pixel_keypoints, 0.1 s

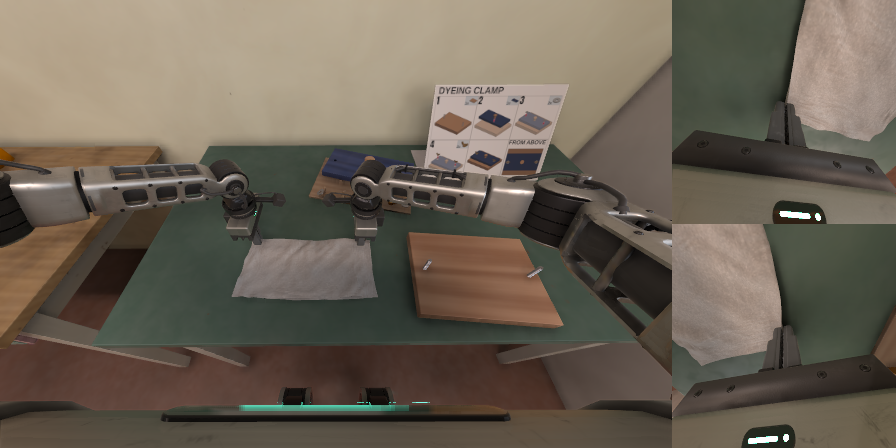R 67 42 605, 0 62 78, 1 -78 62, 2. L -212 41 606, 0 62 79, -1 79 -62, 2. Base. Head 0 52. Camera 519, 0 -62 -79

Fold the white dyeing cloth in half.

R528478500524530493523514507 L407477502420530494423513508 B500500500
